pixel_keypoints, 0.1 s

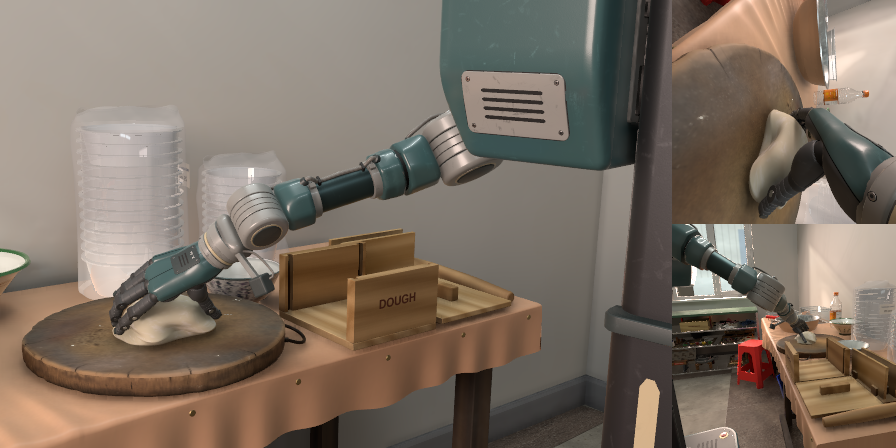R -248 144 1218, -26 70 67, -90 7 -43, 96, tips 15 -26 115, 20 118 118, 4 118 120, -12 114 118, -28 112 96. Base. Camera 446, 2 -98 -21

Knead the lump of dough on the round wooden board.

R343566502371639502293654502t501507504i501484508m500485506r500488504l500490507 B500500500
